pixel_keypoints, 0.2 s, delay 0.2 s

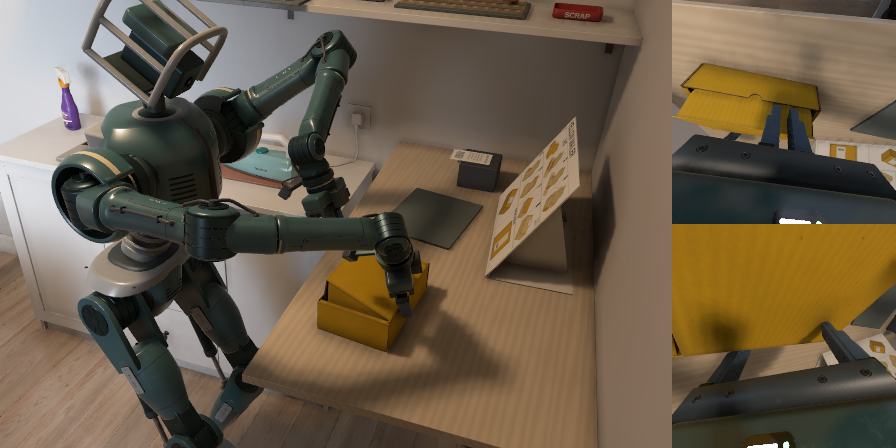R 135 129 1238, 20 53 82, -6 -83 56, 99. L 13 31 1321, 35 88 31, 47 -45 76, 11. Base. Camera 1726, 3 -86 -51

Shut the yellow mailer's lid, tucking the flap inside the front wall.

R558552504568635504562561502 L508409543535473543521489539 B500500500
